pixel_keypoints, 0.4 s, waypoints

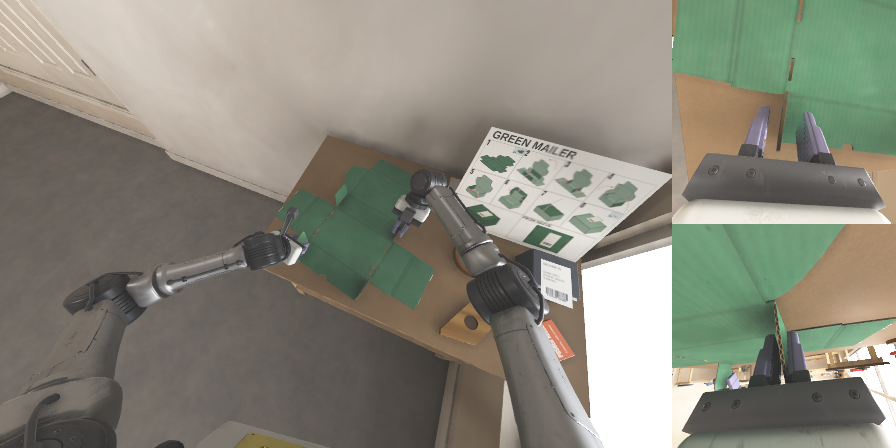R 204 19 725, -32 77 55, 81 52 -26, 12. L -116 62 688, 32 -1 95, 81 51 -27, 35. Base. Head 12 63. Camera 691, 0 -46 -89

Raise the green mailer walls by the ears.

R580463503558506501564511505 L444535535468532534461525524 B500500500 E500500
